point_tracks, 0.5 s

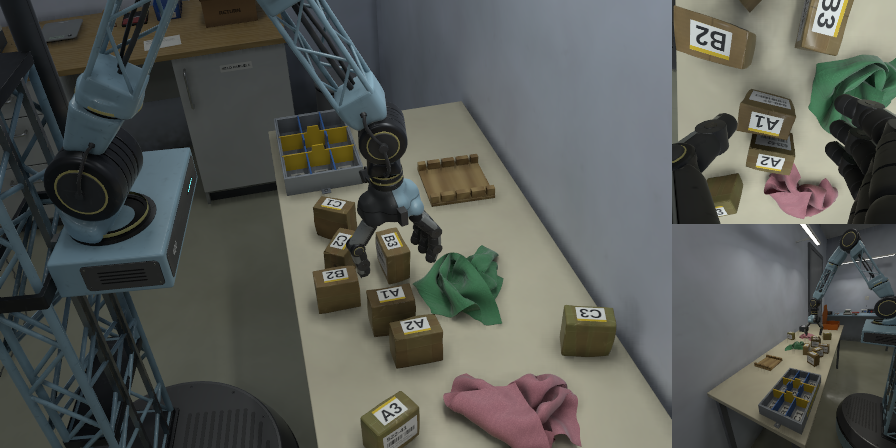R 112 60 1310, 13 77 63, 92 -33 22, 104, tips 0 -65 176, 30 62 178, 0 63 178, -30 63 178. Camera 1019, -9 -78 -61
0: (388.2, 205.4, 1.235)
1: (363.7, 265.4, 1.296)
2: (421.6, 243.3, 1.324)
3: (0.000, -0.065, 0.176)
4: (0.030, 0.062, 0.178)
5: (0.000, 0.063, 0.178)
6: (-0.030, 0.063, 0.178)

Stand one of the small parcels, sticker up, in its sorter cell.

0: (410.6, 252.8, 1.166)
1: (380.2, 309.7, 1.235)
2: (446.2, 295.8, 1.244)
4: (0.030, 0.063, 0.178)
